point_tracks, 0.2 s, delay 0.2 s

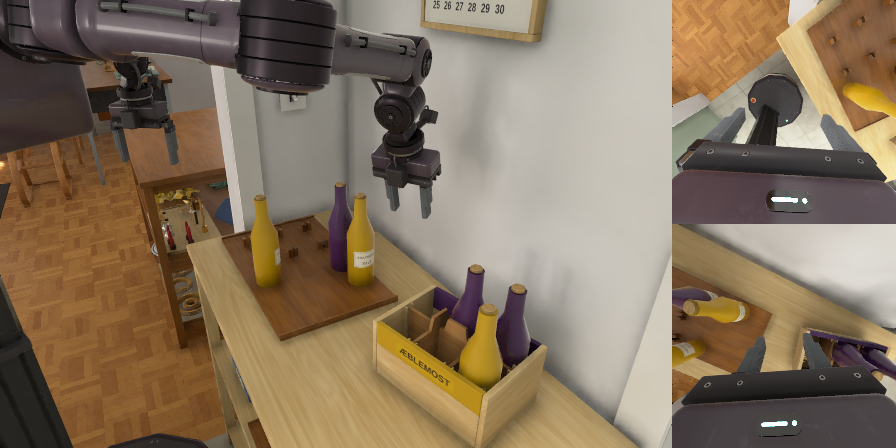R 138 -32 901, 18 75 63, 83 23 -50, 53. L -413 -148 1071, 3 89 46, 98 8 -20, 110. Base. Camera 660, -3 -88 -47
0: (403.7, 151.4, 0.825)
1: (391.7, 201.9, 0.920)
2: (427.5, 210.2, 0.883)
10: (136.5, 102.0, 1.015)
11: (174.9, 157.8, 1.058)
12: (122.1, 154.9, 1.084)
base: (0.000, 0.000, 0.000)

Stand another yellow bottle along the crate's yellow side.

0: (372.8, 137.2, 0.902)
1: (359.6, 186.2, 0.992)
2: (394.6, 190.1, 0.969)
10: (136.6, 102.0, 1.016)
11: (175.0, 157.7, 1.058)
12: (122.2, 154.9, 1.084)
